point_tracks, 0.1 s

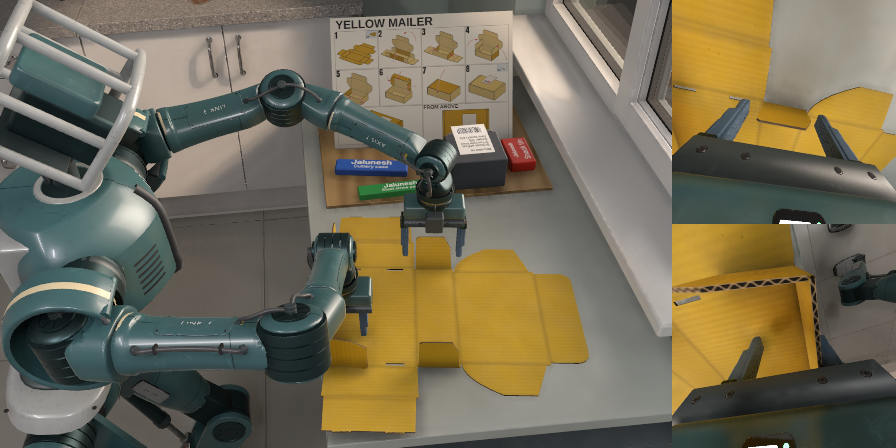R 14 188 1395, 8 69 72, -99 1 10, 61. L 186 48 1493, 5 76 64, 100 1 -8, 91. Base. Camera 1056, -5 -76 -64
0: (337.6, 285.1, 1.309)
1: (365.1, 326.9, 1.391)
2: (320.8, 326.8, 1.399)
10: (433.3, 199.2, 1.416)
11: (460.1, 248.1, 1.489)
12: (402.2, 247.5, 1.498)
base: (0.000, 0.000, 0.000)

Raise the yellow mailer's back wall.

0: (342.6, 292.8, 1.318)
1: (364.7, 334.2, 1.403)
2: (324.5, 333.1, 1.408)
10: (432.4, 200.1, 1.419)
11: (458.9, 249.0, 1.492)
12: (401.2, 248.1, 1.501)
